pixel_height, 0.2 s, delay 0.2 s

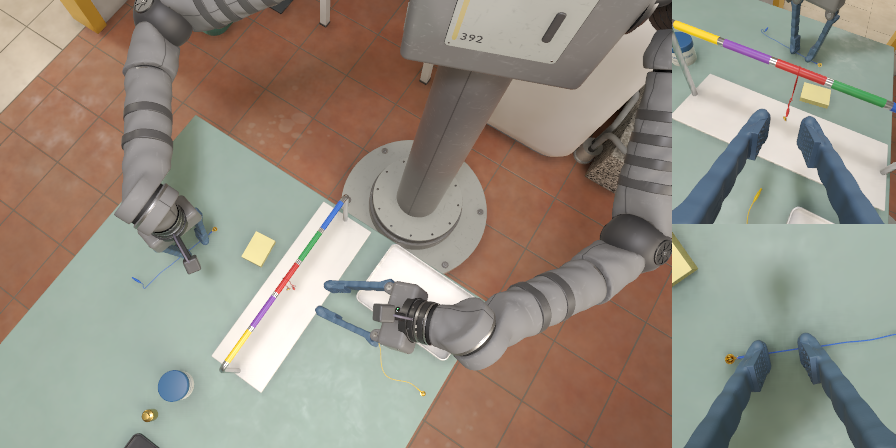R -293 973 253, 0 100 0, -74 0 -68, 28. L -12 840 120, -80 53 26, 31 0 95, 28. Camera 988, 0 96 29, 100 0 0

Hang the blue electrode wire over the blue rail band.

R192243013500500500487 L329299148
